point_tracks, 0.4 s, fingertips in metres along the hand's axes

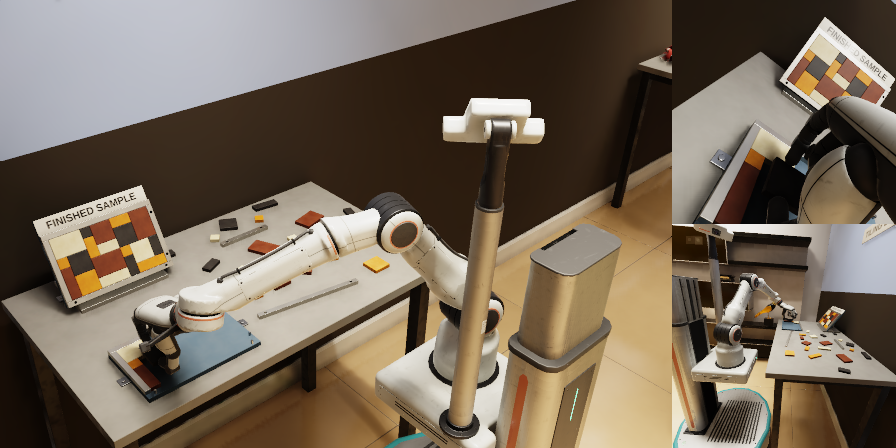R -393 288 1624, -15 76 63, -64 -56 53, 27, tips 23 33 155, 23 99 157, 9 64 89, -14 61 80, -31 59 72. Base. Camera 1982, 2 -86 -52
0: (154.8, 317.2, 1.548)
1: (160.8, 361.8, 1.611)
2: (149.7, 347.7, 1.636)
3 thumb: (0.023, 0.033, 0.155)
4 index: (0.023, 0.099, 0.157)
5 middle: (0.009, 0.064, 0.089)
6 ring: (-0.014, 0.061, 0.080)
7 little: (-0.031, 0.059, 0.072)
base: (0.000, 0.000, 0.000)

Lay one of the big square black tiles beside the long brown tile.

0: (153.1, 323.0, 1.562)
1: (157.0, 364.6, 1.629)
2: (149.6, 355.1, 1.646)
3 thumb: (0.024, 0.044, 0.151)
4 index: (0.025, 0.090, 0.154)
6 ring: (-0.015, 0.061, 0.080)
7 little: (-0.030, 0.059, 0.072)
